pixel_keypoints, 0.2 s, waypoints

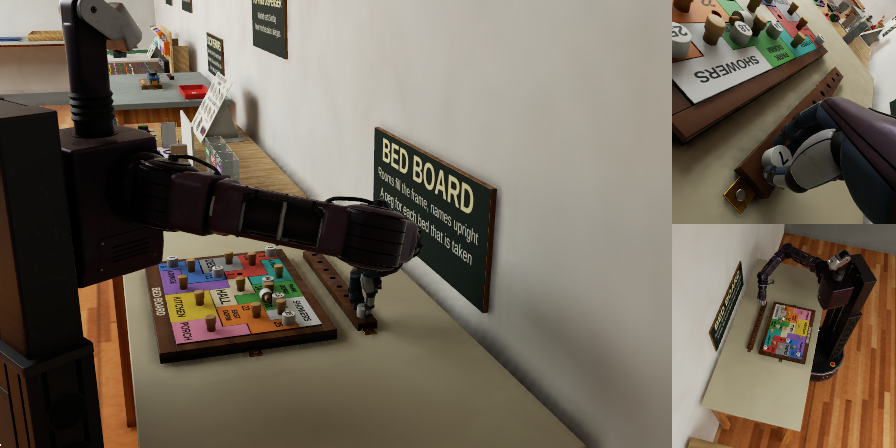R 53 161 1430, -1 95 31, -49 -28 83, 20, tips 13 25 105, 19 58 106, 3 57 106, -8 34 56, -17 33 50. Base. Camera 641, 0 -95 -32

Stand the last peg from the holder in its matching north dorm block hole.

R527536500530626505523620495t501513498i500494499m500493497r500500500l499500500 B500500500
